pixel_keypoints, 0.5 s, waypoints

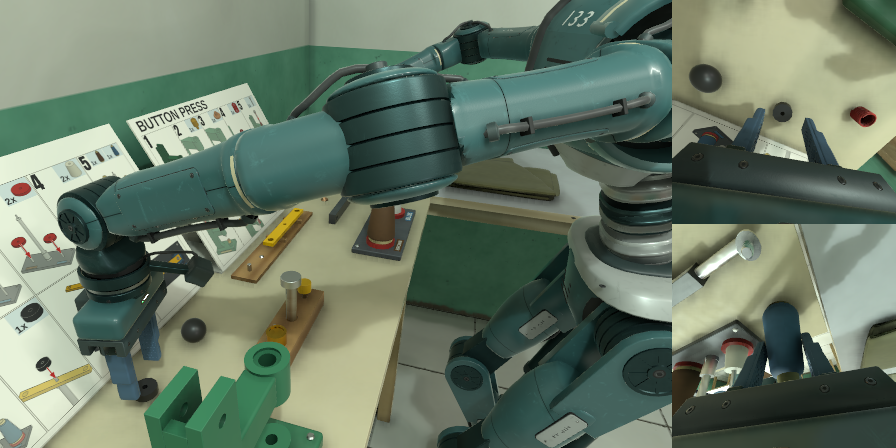R 139 -125 1089, 36 91 19, 53 -37 77, 47. L -235 175 524, -2 89 45, -3 45 -89, 51. Base. Camera 445, 3 -89 -45

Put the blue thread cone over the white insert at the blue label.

R539337485550411488561402483 L285592500 B500500500
